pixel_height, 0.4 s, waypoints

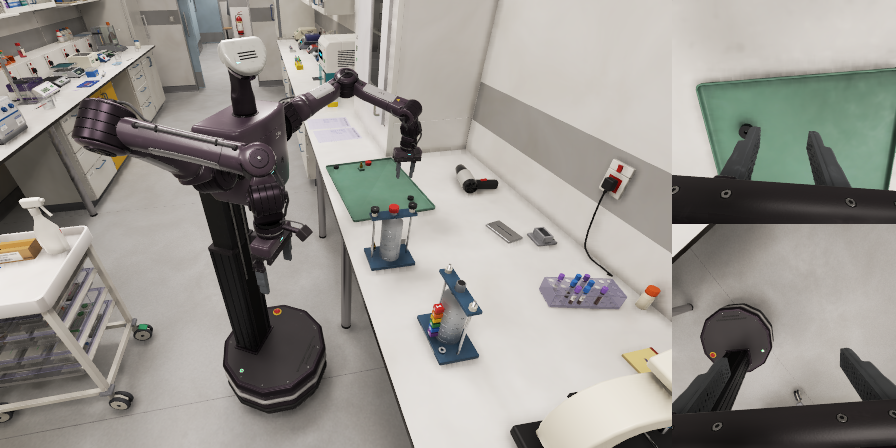R -149 586 609, 0 100 0, -33 0 -95, 110. L 289 716 1332, -1 100 0, -100 -1 -9, 46. Base. Camera 901, -1 59 81, 100 1 0

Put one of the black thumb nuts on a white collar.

R276270314 L411189061500500499500 B500500500
